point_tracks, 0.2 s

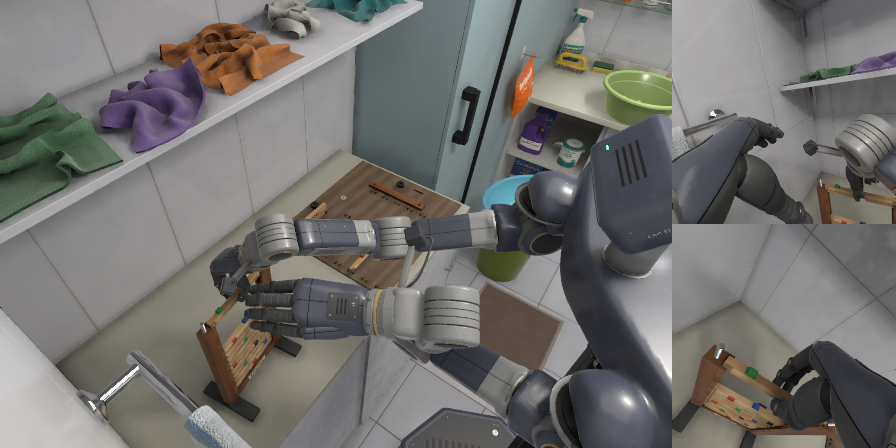R -210 144 903, -2 73 68, -87 -34 34, 10, tips 15 31 124, 24 56 126, 6 57 125, -11 42 56, -22 41 51. L -67 112 643, -55 19 81, 83 23 51, 96, tips 15 12 123, 21 -106 124, 4 -106 125, -13 -107 122, -28 -104 102. Base. Camera 1852, 0 -71 -70
0: (224.7, 252.9, 0.822)
1: (239.4, 295.5, 0.898)
2: (227.9, 289.7, 0.909)
3: (0.015, 0.031, 0.124)
4: (0.024, 0.056, 0.126)
5: (0.006, 0.057, 0.125)
6: (-0.011, 0.042, 0.056)
7: (-0.022, 0.041, 0.051)
10: (334.2, 293.7, 0.545)
11: (323.0, 304.1, 0.672)
12: (253.3, 292.9, 0.613)
13: (0.015, 0.012, 0.123)
14: (0.021, -0.106, 0.124)
15: (0.004, -0.106, 0.125)
16: (-0.013, -0.107, 0.122)
17: (-0.028, -0.104, 0.102)
base: (0.000, 0.000, 0.000)

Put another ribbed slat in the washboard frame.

0: (226.3, 262.7, 0.838)
1: (239.2, 301.8, 0.918)
2: (231.6, 298.0, 0.925)
3: (0.016, 0.043, 0.120)
4: (0.022, 0.049, 0.124)
5: (0.006, 0.052, 0.123)
6: (-0.011, 0.043, 0.056)
10: (334.1, 293.5, 0.545)
11: (323.0, 304.0, 0.672)
12: (253.3, 292.7, 0.614)
